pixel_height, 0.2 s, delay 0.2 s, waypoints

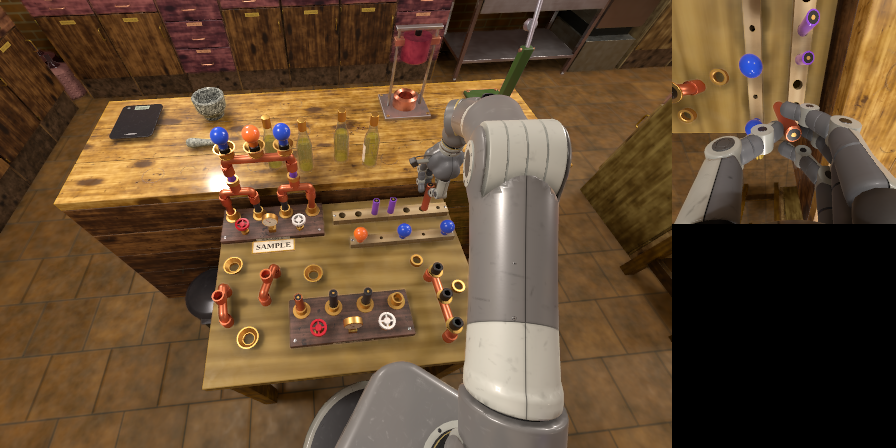R 301 727 640, -1 100 8, -10 -8 99, 16, tips 0 -12 173, 30 4 173, 0 28 180, -30 4 173. Base. Head 32 55. Camera 923, 0 82 57, 100 0 0

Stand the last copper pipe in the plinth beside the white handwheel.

R427208205498500500486t500504499i500505503m500479494r500505503 B500500500 E499500
